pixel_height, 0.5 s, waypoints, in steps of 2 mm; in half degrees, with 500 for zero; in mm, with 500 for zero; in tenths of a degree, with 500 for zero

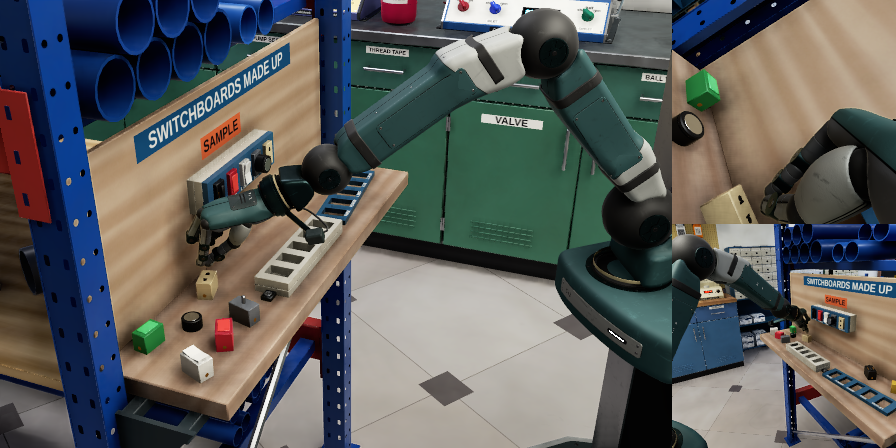R -209 629 1087, -48 87 13, -84 -42 -34, 0, tips 15 37 124, 18 49 125, 6 43 70. Base. Camera 1551, 0 47 89, 100 1 0

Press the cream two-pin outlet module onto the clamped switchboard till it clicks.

R199258460494503514500t500505499i500501500m500500499 B500500500
